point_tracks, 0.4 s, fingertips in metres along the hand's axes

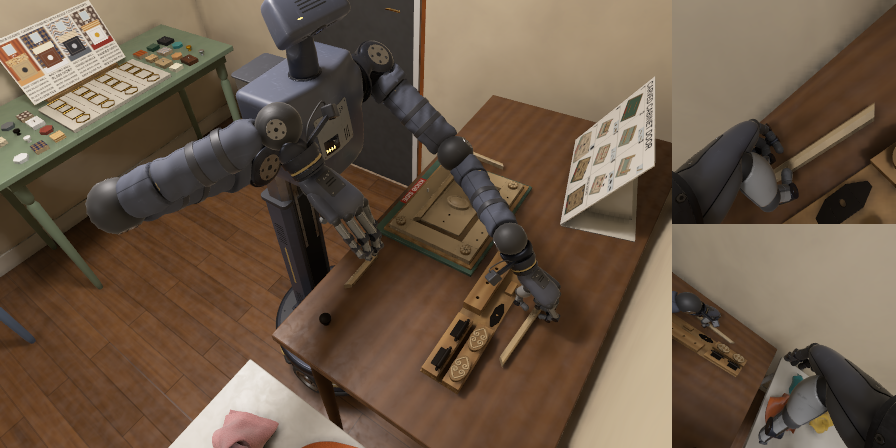R 24 13 813, 11 68 72, 78 39 -49, 96, tips 15 -12 123, 21 106 124, 4 106 125, -13 107 122, -28 104 102. L 484 221 1133, 10 68 73, -73 -44 52, 13, tips 18 -27 106, 17 -67 107, 6 -43 74, -10 -41 66, -21 -39 59. Base. Camera 1052, -11 -68 -72
0: (341.7, 179.2, 0.726)
1: (323.3, 217.6, 0.841)
2: (375.8, 243.8, 0.784)
3 thumb: (0.015, -0.012, 0.123)
4 index: (0.021, 0.106, 0.124)
5 middle: (0.004, 0.106, 0.125)
6 ring: (-0.013, 0.107, 0.122)
7 little: (-0.028, 0.104, 0.102)
10: (542.9, 284.5, 1.046)
11: (525.6, 309.3, 1.142)
12: (538.5, 316.6, 1.125)
13 thumb: (0.018, -0.027, 0.106)
14 index: (0.017, -0.067, 0.107)
15 middle: (0.006, -0.043, 0.074)
16 ring: (-0.010, -0.041, 0.066)
17 little: (-0.021, -0.039, 0.059)
base: (0.000, 0.000, 0.000)

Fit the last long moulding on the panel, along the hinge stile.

0: (342.2, 179.5, 0.726)
1: (323.7, 217.8, 0.841)
2: (376.2, 244.1, 0.784)
10: (540.6, 291.7, 1.066)
11: (524.1, 315.6, 1.162)
12: (536.8, 322.8, 1.144)
15 middle: (0.006, -0.044, 0.074)
base: (0.000, 0.000, -0.001)
